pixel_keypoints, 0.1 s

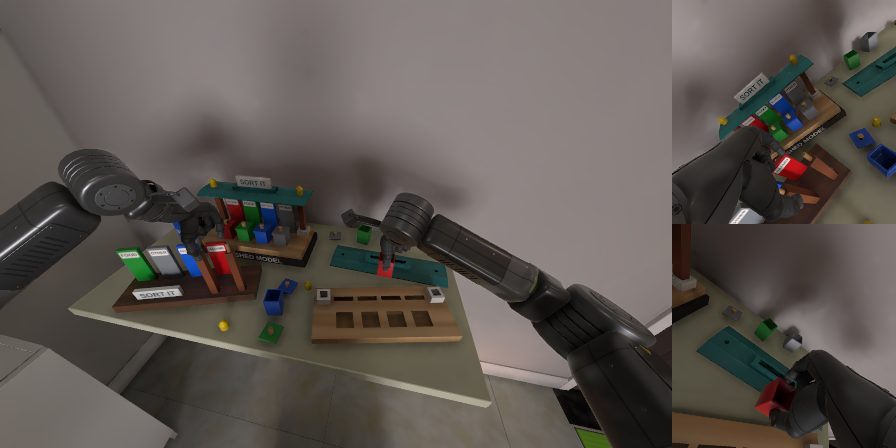R 131 90 575, 0 81 58, 26 -56 78, 20, tips 15 22 124, 15 70 126, 6 44 66, -9 40 58, -21 39 53. L -282 45 500, 0 82 58, -18 57 -80, 40, tips 15 -10 124, 15 -85 125, 7 -44 74, -10 -40 66, -22 -39 59. Base. Camera 499, 0 -81 -58

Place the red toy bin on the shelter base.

R544510429538575446538563429t501512498i501488498m500500499r500501499l500501499 L353457500t500500500i500501499m500500499r500500500l500500499 B500500500
